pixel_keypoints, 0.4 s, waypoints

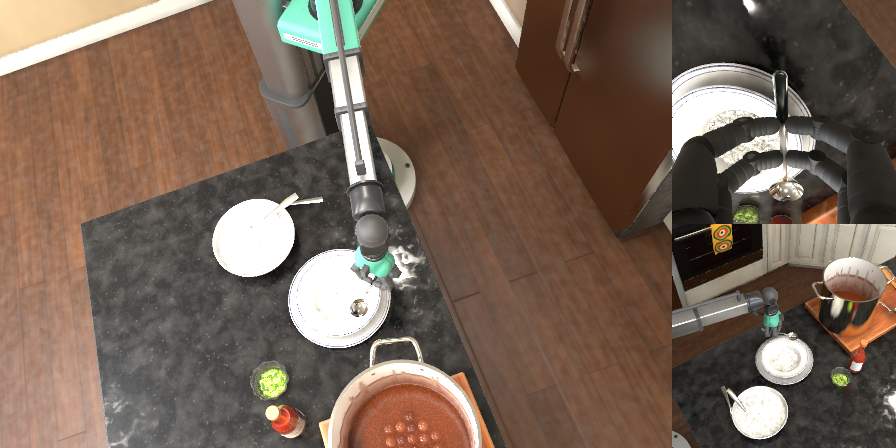R 103 136 1506, 10 49 86, 84 42 -34, 4, tips 18 -11 130, 18 9 130, -18 8 131, -18 -9 131. Camera 1526, -15 -42 -90

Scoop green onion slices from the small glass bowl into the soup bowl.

R530547503530573504534579505t500502499i500496498m500496497r500505497
